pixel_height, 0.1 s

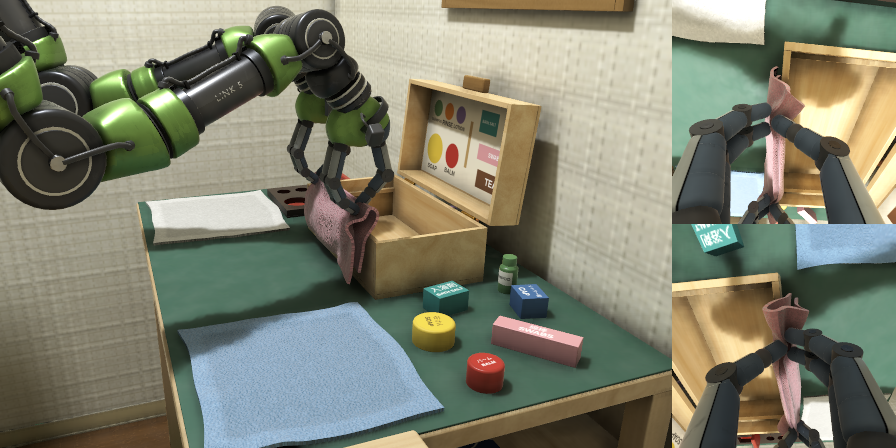R 30 275 846, 0 100 0, -94 0 -35, 0, tips 0 -5 140, 12 9 144, -12 10 145. L -21 273 1004, 0 100 0, 94 0 34, 0, tips 0 -4 140, 12 -21 145, -12 -21 145. Base. Camera 397, 0 34 94, 100 0 0

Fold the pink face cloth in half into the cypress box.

R367205116500500500500t500520488i500481491m500480490 L331175118500500500500t500480485i500522491m500521492 B500500500
